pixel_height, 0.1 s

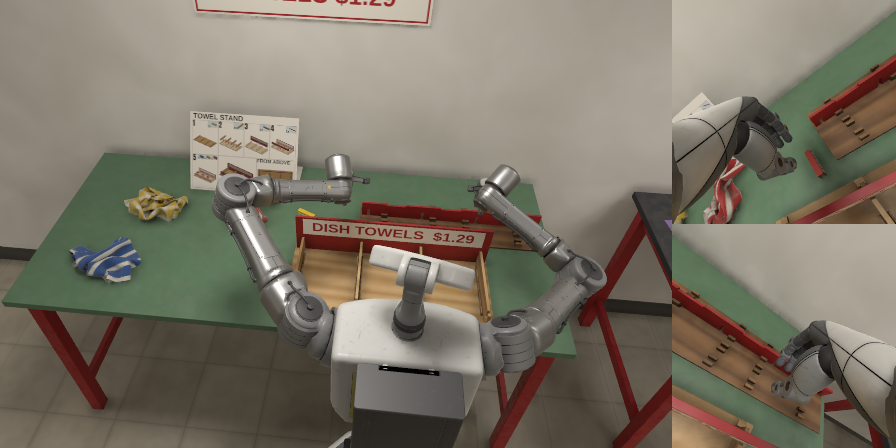R 495 1172 1291, 0 100 -1, 10 1 99, 25, tips 15 30 135, 25 71 135, 7 71 136, -11 71 131. L 49 1173 1335, 0 100 -1, -11 -1 -99, 25, tips 15 -30 135, 25 -71 136, 6 -71 135, -11 -71 132. Base. Camera 1363, 1 70 72, 100 -1 0

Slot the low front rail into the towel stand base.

R490204184501499500501t500500500i500500500m500500500r500500500 L355194184501500500501t500501500i500500500m500500500r500500500 B500500500
